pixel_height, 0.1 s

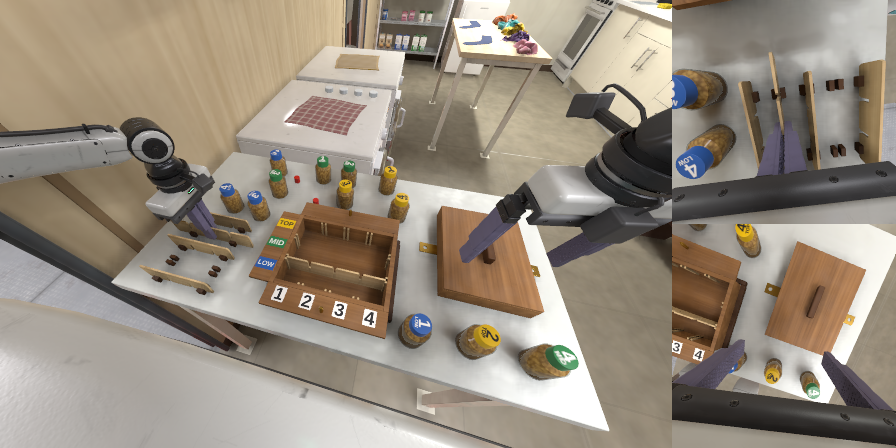R 277 312 189, 1 99 11, 100 0 -5, 128. L -318 473 354, 0 100 0, -26 0 -97, 3. Base. Head 15 51. Camera 500, 0 78 63, 100 0 0

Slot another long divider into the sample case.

R511254188 L209229039500500500497 B500500500 E500500
